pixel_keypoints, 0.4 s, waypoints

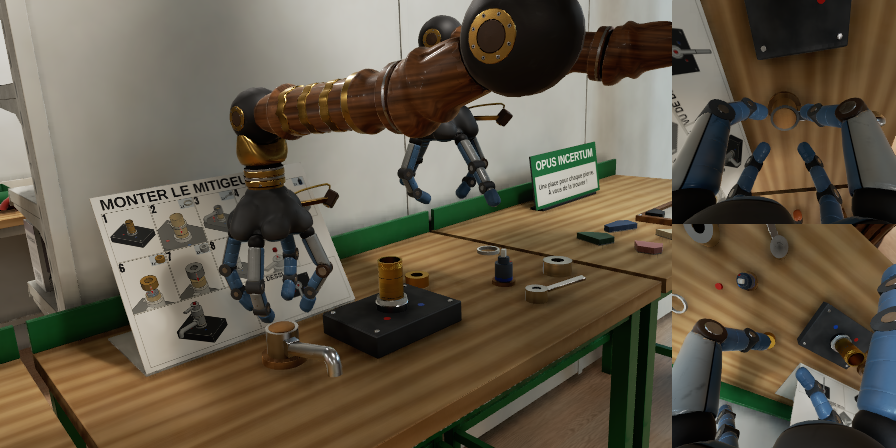R 202 -51 1101, 5 97 23, -91 14 -38, 58, tips 0 -39 169, 146 0 158, 0 39 170, -142 0 161. L -91 118 911, 7 97 24, 97 -1 -26, 70, tips 0 45 179, 44 0 179, 0 -44 179, -44 0 179. Base. Camera 427, -7 -97 -24

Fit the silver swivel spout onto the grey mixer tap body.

R646332600663416598630424599t500500500i501500500m500500500r496500496 L435505503469617504418615503t500500501i501500501m500499501r499500501 B500500500
